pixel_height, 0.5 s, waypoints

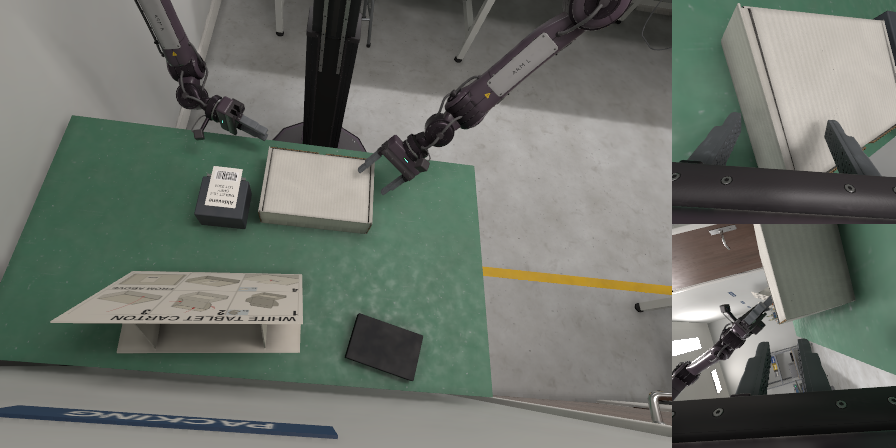R -109 841 590, 91 14 -39, -7 98 19, 26. L 196 842 466, -63 72 -30, -76 -50 41, 82. Base. Camera 931, 10 93 37, 99 -11 0

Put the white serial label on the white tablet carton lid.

R249140089482539493500 L387174121501500500446 B500500500
